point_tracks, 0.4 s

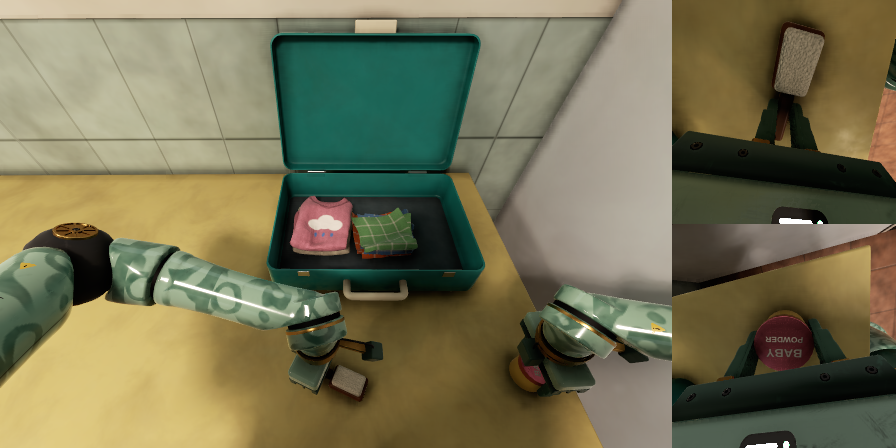R 359 260 534, 20 66 72, 1 74 -67, 61. L -27 265 547, 1 67 74, -40 68 -61, 17. Base. Head 0 48. Camera 1383, 0 -67 -74
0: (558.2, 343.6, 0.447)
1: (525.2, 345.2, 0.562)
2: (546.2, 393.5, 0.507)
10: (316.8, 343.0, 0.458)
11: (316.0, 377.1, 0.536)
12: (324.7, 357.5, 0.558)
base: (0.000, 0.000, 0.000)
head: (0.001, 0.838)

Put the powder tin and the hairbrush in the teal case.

0: (566.3, 335.7, 0.431)
1: (531.3, 340.6, 0.543)
2: (552.0, 386.3, 0.492)
10: (316.4, 338.1, 0.443)
11: (316.3, 372.1, 0.523)
12: (323.9, 355.2, 0.542)
